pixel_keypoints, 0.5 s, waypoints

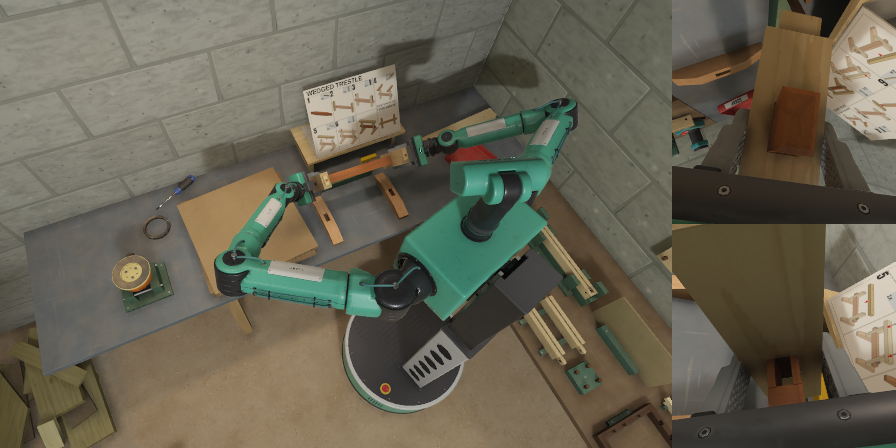R 219 -248 1607, -92 25 29, -29 -95 -12, 56. L -62 -150 1536, 57 -29 77, -33 -94 -11, 56. Base. Camera 1527, 5 -47 -88

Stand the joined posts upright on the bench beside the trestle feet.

R596396548572430537565409554 L478458549496446554503468537 B500500500
